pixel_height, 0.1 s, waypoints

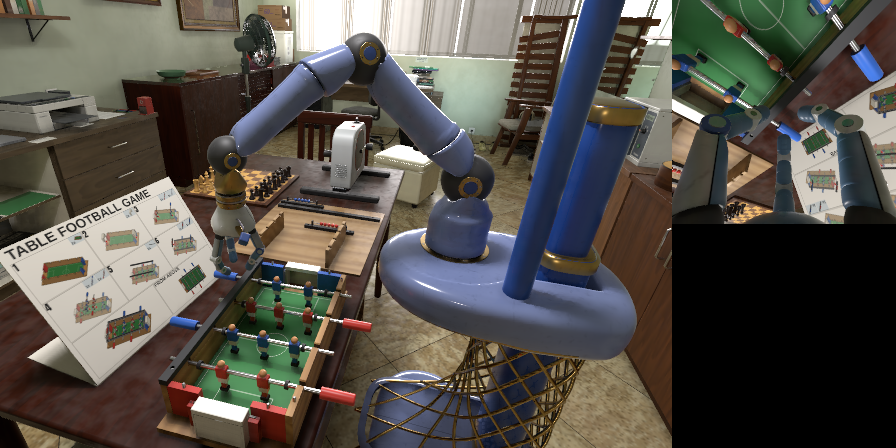R -208 467 712, -3 100 4, -100 -3 5, 37, tips 0 -27 147, 23 13 147, -23 13 147. Base. Camera 620, 1 45 89, 100 -3 0

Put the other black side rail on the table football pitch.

R250249153505484505501t500499500i500500500m500500500 B500500500
